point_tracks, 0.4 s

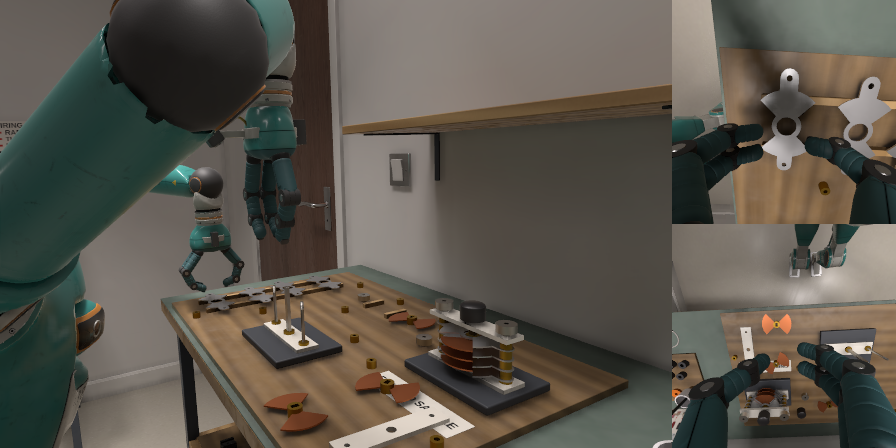R -76 5 604, 4 99 15, -48 -11 87, 29, tips 0 -24 145, 12 23 147, -12 23 147. L -272 144 1084, 4 99 15, 87 -10 48, 40, tips 0 29 130, 12 -28 131, -12 -28 131. Base. Camera 346, -4 -99 -15
0: (268.5, 129.2, 0.587)
1: (281.8, 229.4, 0.583)
2: (267.0, 224.6, 0.626)
3: (0.000, -0.024, 0.145)
4: (0.012, 0.023, 0.147)
5: (-0.012, 0.023, 0.147)
10: (209.4, 234.7, 1.067)
11: (226.5, 285.2, 1.099)
12: (200.0, 289.7, 1.070)
13: (0.000, 0.029, 0.130)
14: (0.012, -0.028, 0.131)
15: (-0.012, -0.028, 0.131)
base: (0.000, 0.000, 0.000)

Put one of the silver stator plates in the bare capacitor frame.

0: (268.6, 129.2, 0.587)
1: (281.9, 229.4, 0.583)
2: (267.0, 224.7, 0.626)
4: (0.012, 0.022, 0.146)
5: (-0.012, 0.022, 0.146)
10: (212.1, 245.1, 1.072)
11: (228.5, 295.1, 1.104)
12: (202.4, 299.7, 1.076)
